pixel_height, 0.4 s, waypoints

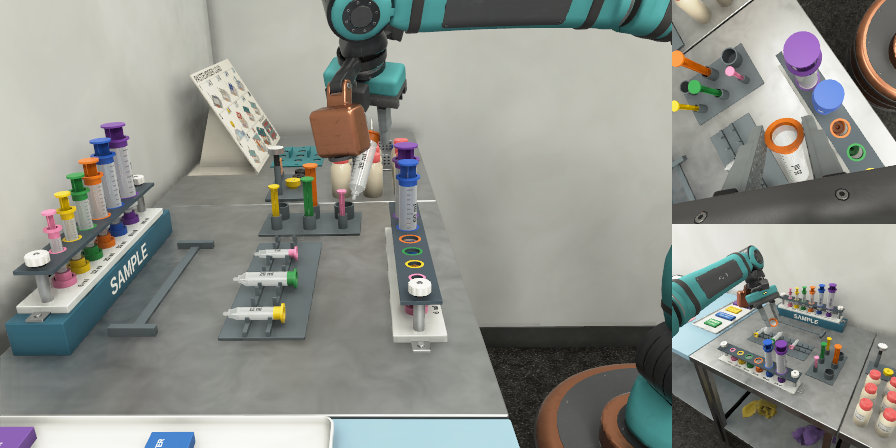R 47 201 908, 10 89 45, 92 9 -38, 35. Camera 430, -1 36 93, 100 4 0

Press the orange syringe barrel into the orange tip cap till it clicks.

R405147212546444488490
